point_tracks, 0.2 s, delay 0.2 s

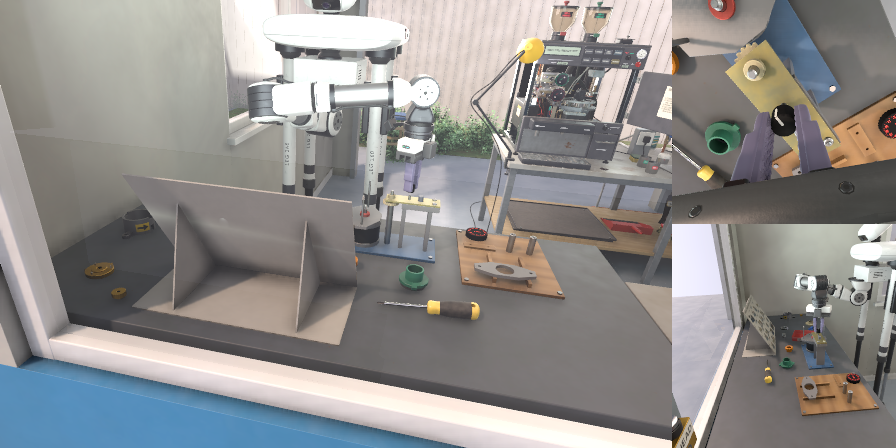R 185 -96 1017, -4 90 43, 57 -33 75, 20. Base. Camera 517, 4 -90 -43
0: (416.3, 135.7, 0.965)
1: (406.5, 186.2, 1.002)
2: (413.5, 181.9, 1.032)
base: (0.000, 0.000, 0.000)

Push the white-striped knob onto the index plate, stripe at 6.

0: (415.9, 139.0, 0.969)
1: (407.3, 188.4, 1.011)
2: (412.0, 185.5, 1.031)
